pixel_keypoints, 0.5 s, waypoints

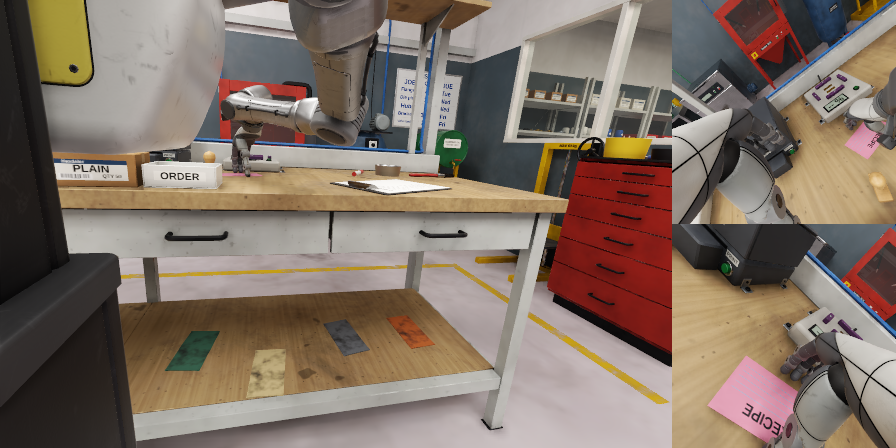R -304 -172 1004, -6 96 26, -50 -26 83, 84, tips 10 0 134, 25 101 135, 6 101 135, -11 102 131. L -432 -397 766, -6 97 25, 22 25 -94, 104, tips 9 10 133, 25 -112 135, 6 -113 135, -11 -113 131. Camera 967, 6 -97 -25

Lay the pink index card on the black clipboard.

R405362497409423502402417493t501505500i500492500m500493500r500492500 L320176502
